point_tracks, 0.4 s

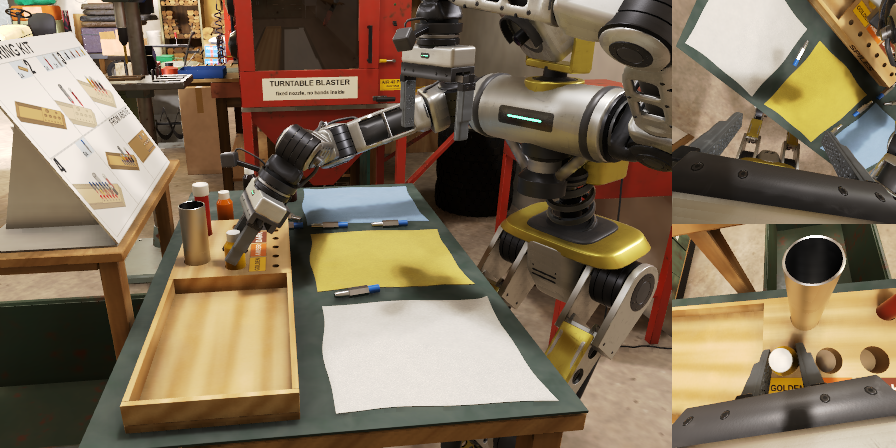R -176 47 920, -55 82 16, -28 -36 89, 33. L 153 -155 856, 1 93 37, -55 -31 77, 110. Base. Camera 453, -1 -93 -37
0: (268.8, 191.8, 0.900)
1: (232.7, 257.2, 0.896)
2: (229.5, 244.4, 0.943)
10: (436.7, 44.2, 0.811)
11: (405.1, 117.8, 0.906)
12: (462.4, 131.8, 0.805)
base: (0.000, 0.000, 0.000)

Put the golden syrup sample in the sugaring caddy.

0: (268.2, 191.6, 0.899)
1: (233.1, 258.9, 0.890)
2: (229.0, 242.9, 0.949)
10: (436.7, 44.2, 0.811)
11: (405.0, 117.8, 0.906)
12: (462.3, 131.7, 0.805)
